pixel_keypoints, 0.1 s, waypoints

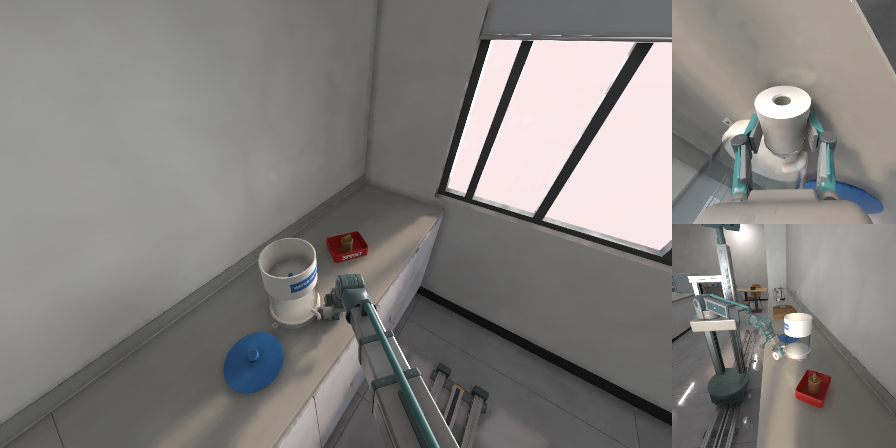R -16 311 911, -24 57 79, 14 82 -55, 52. Base. Camera 833, 0 -79 -61

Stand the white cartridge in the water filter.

R509604499497610494502635501 B499500500
